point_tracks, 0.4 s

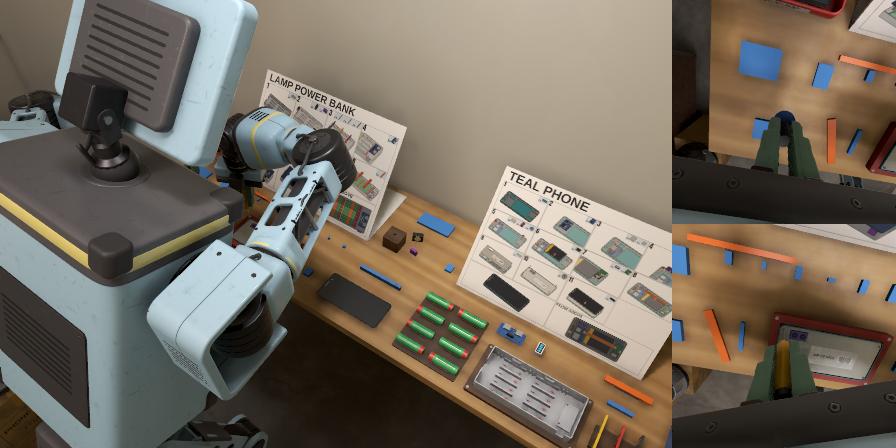R -221 -59 1372, 0 67 75, 98 15 -14, 13. L -376 -148 1462, 1 67 74, 81 43 -40, 10. Base. Camera 1075, -1 -67 -75
0: (238.8, 162.8, 1.282)
1: (238.7, 198.2, 1.374)
2: (251.7, 200.1, 1.369)
10: (181.7, 130.3, 1.372)
11: (195.6, 168.8, 1.456)
12: (187.5, 164.2, 1.468)
base: (0.000, 0.000, 0.000)

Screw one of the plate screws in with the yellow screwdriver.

0: (239.2, 162.8, 1.282)
1: (242.4, 201.1, 1.367)
2: (249.0, 197.2, 1.376)
10: (181.6, 130.3, 1.373)
11: (194.3, 168.1, 1.458)
12: (188.7, 165.0, 1.466)
